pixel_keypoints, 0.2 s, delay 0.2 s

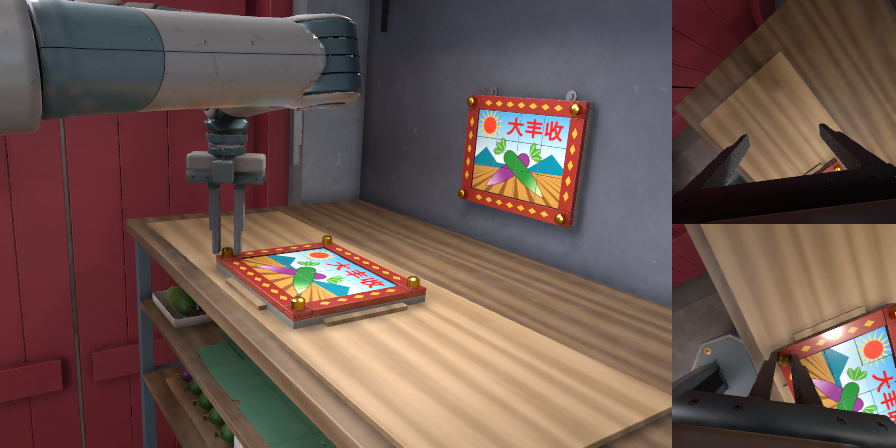R -194 40 1037, -4 97 24, 100 4 2, 26. L -158 -146 1291, -4 97 24, 100 3 2, 128. Base. Camera 350, 4 -97 -24

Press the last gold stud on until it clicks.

R391434500385533500397534500 L429319500462402500394399500 B500500500
